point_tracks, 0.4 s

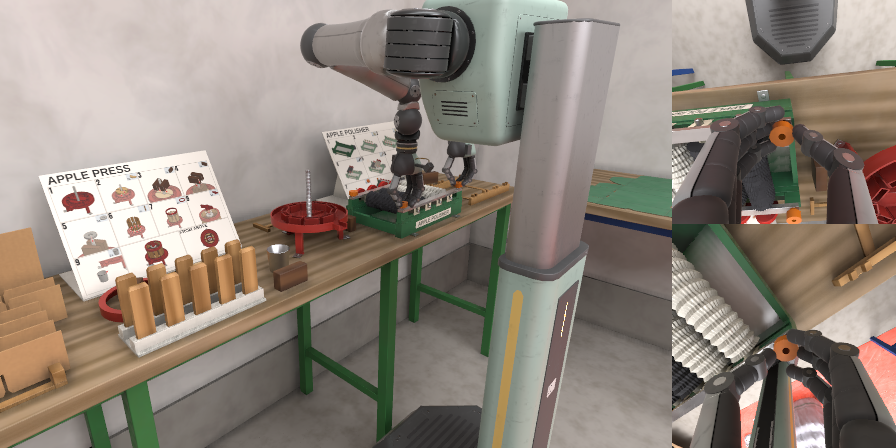R 416 -147 1512, 1 94 34, 97 -9 21, 22, tips 0 -18 144, 23 12 145, 0 22 147, -23 8 143. L 201 -66 1307, 1 94 33, -83 19 -53, 21, tips 0 18 144, 23 -9 143, 0 -21 147, -23 -15 145. Base. Camera 499, -1 -94 -34
0: (460.2, 144.7, 1.471)
1: (451.5, 180.3, 1.508)
2: (462.9, 179.5, 1.517)
3: (0.000, -0.018, 0.144)
4: (0.023, 0.012, 0.145)
5: (0.000, 0.022, 0.147)
6: (-0.023, 0.008, 0.143)
10: (405.1, 160.2, 1.267)
11: (397.9, 201.7, 1.296)
12: (408.4, 199.4, 1.318)
13: (0.000, 0.018, 0.144)
14: (0.023, -0.009, 0.143)
15: (0.000, -0.021, 0.147)
16: (-0.023, -0.015, 0.145)
base: (0.000, 0.000, 0.000)

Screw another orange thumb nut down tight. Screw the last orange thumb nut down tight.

0: (459.3, 144.8, 1.472)
1: (452.6, 179.4, 1.521)
2: (460.2, 180.6, 1.504)
3: (0.000, -0.008, 0.140)
4: (0.023, 0.010, 0.144)
5: (0.000, 0.009, 0.143)
6: (-0.023, 0.011, 0.144)
10: (404.2, 160.1, 1.268)
11: (397.8, 200.0, 1.312)
12: (406.8, 200.8, 1.305)
13: (0.000, 0.007, 0.140)
14: (0.023, -0.012, 0.145)
15: (0.000, -0.009, 0.144)
16: (-0.023, -0.012, 0.144)
